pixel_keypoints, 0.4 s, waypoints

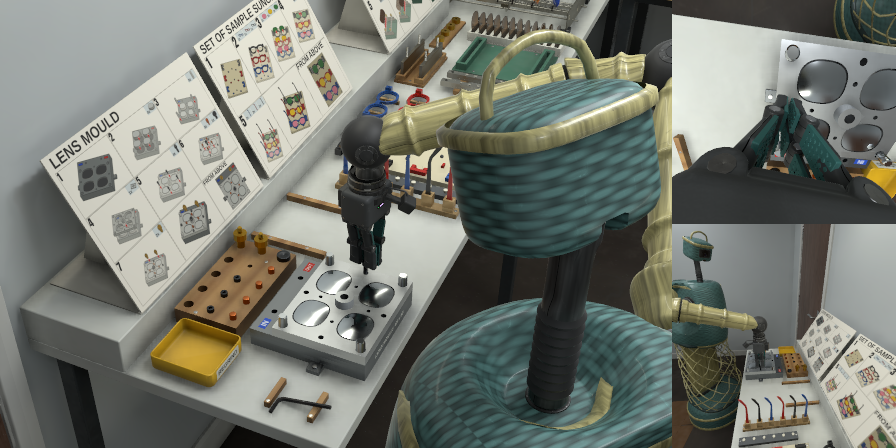R 53 54 1657, 1 81 59, -57 49 -66, 3. Base. Camera 1115, -1 -81 -59

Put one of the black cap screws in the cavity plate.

R529467502531547501526555503
